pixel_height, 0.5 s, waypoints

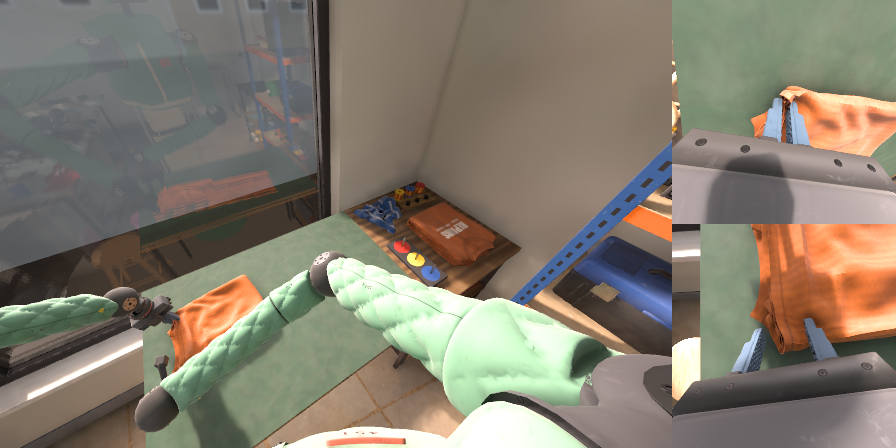R -464 853 214, -29 80 52, 77 -13 63, 53. L -594 861 392, 23 95 18, 74 -30 60, 8. Base. Head -12 43. Camera 879, 1 69 73, 100 -1 0

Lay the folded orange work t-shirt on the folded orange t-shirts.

R186374018500500499500 L173318017500500500501 B500500500 E500500
